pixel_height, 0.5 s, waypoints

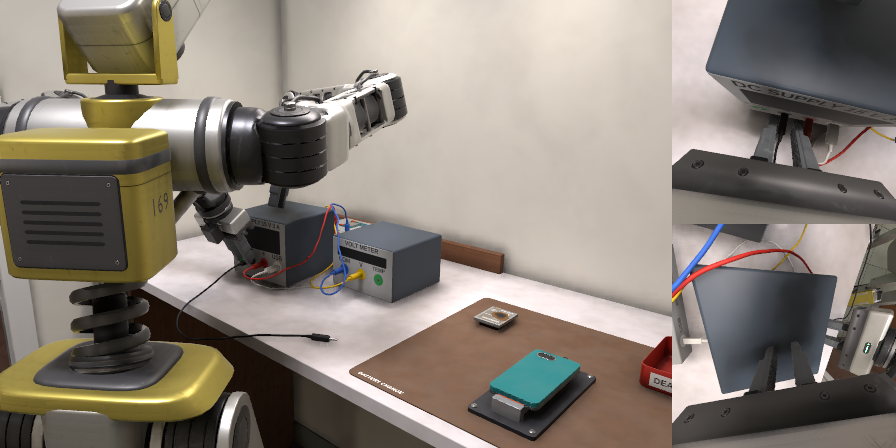R -129 278 1205, -22 95 -22, -36 -28 -89, 21. L -194 374 1129, 31 87 40, 79 1 -62, 21. Base. Camera 435, 0 26 96, 100 0 0

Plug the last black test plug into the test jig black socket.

R294185200497498488502 L215230116495472501540 B500500500
